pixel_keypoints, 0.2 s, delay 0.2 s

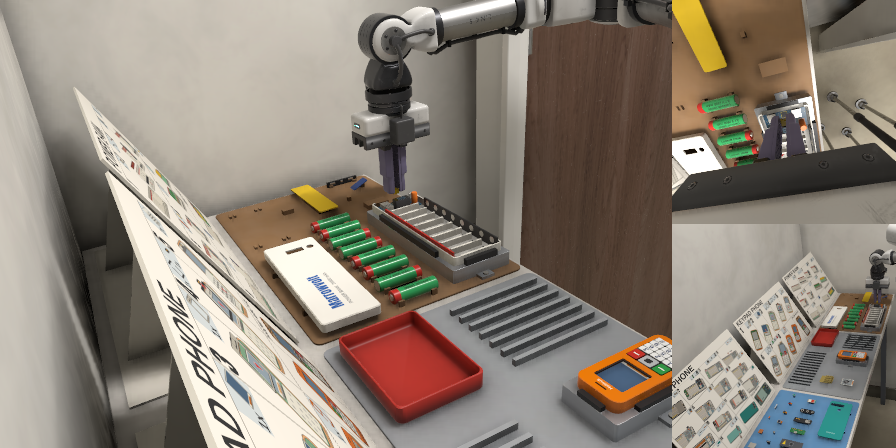R 92 -64 920, 10 90 42, 90 -27 35, 8. Base. Camera 405, -10 -90 -43

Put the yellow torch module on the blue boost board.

R553344508546458504569449510 B500500500
